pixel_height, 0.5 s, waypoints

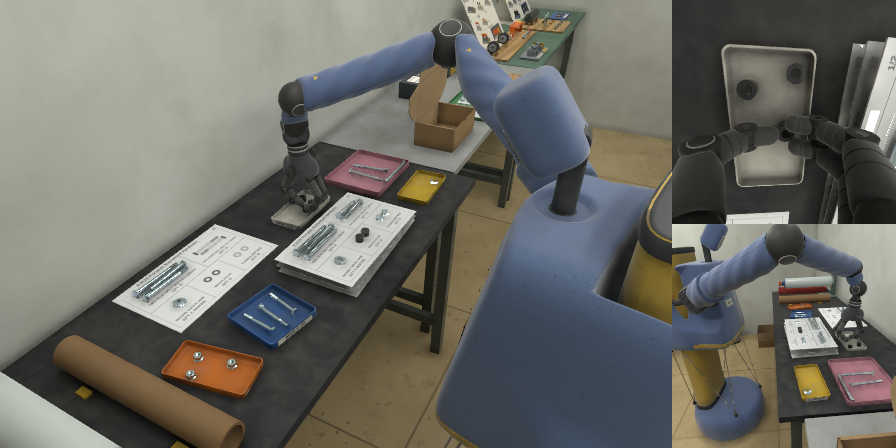R -110 859 1398, 7 100 -4, 86 -8 -50, 8, tips 0 -18 158, 15 10 160, -15 16 160. Base. Camera 881, -1 55 83, 100 2 0

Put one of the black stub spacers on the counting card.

R287207058500500500492t500503498i500498499m500496498 B500500500
